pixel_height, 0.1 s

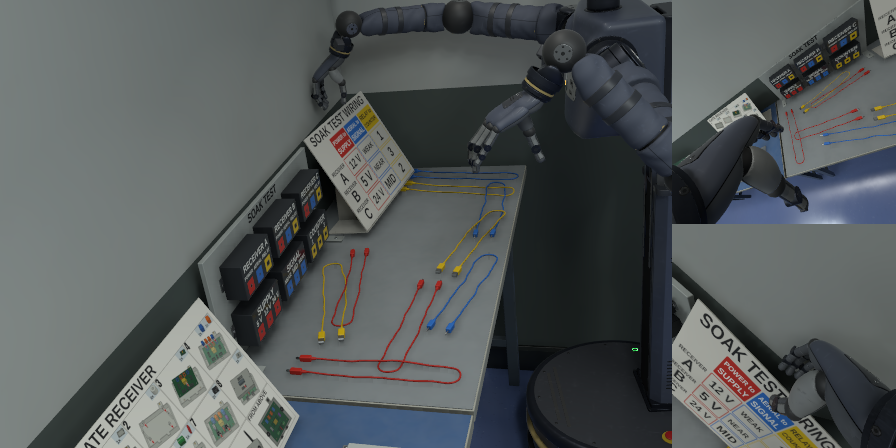R -103 634 2134, 16 99 -3, -97 16 17, 40, tips 15 20 124, 21 74 126, 4 74 126, -13 75 122, -28 77 109. L 238 559 1355, 0 100 0, 100 0 -10, 96, tips 15 12 123, 21 -106 124, 4 -106 125, -13 -107 122, -28 -104 102. Base. Camera 953, -6 43 90, 99 15 0

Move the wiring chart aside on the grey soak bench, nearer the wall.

R333102317500500500499t500502500i500499500m500499500r500499500l500499500 L506159394 B500500500
